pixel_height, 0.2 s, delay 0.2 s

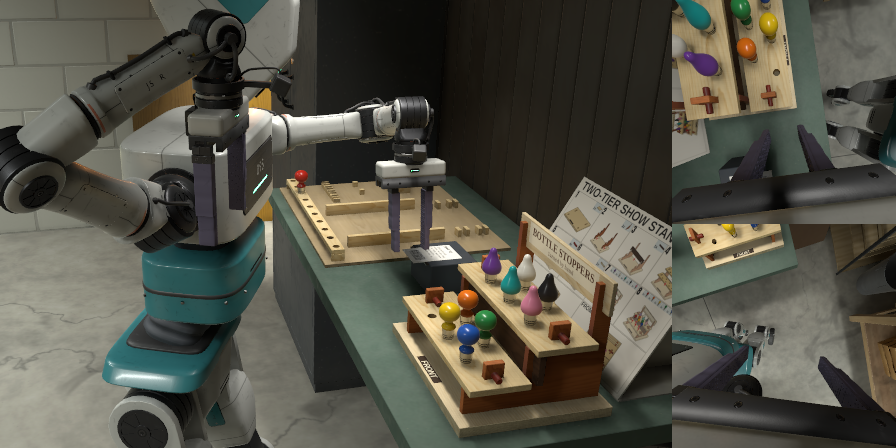R -153 414 1046, 0 100 0, -17 0 -99, 128. L 159 614 1428, 4 99 -15, -97 0 -24, 50. Base. Camera 786, 1 37 93, 100 -2 0

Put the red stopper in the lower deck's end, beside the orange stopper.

R223217372500500500500 L390227166508500503500
